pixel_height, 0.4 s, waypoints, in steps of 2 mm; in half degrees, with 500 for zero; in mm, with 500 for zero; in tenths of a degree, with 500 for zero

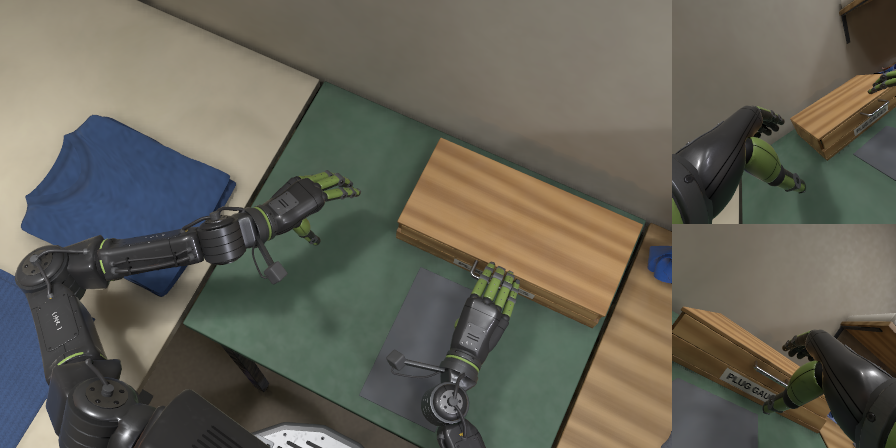R 197 1427 397, 32 66 68, 29 -75 59, 86, tips 15 -5 125, 21 97 126, 4 95 127, -13 98 122, -28 97 106. L -63 1342 513, 49 86 13, -61 45 -66, 93, tips 15 8 124, 21 -102 125, 4 -98 127, -12 -97 123, -27 -94 107. Base. Camera 2371, -4 94 35, 100 4 0

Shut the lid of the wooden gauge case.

R484298481496498505510t500492498i500508498m500511498r500508499l500507496 L327218516501497501503t500504499i500496499m500491499r500490498l499489495
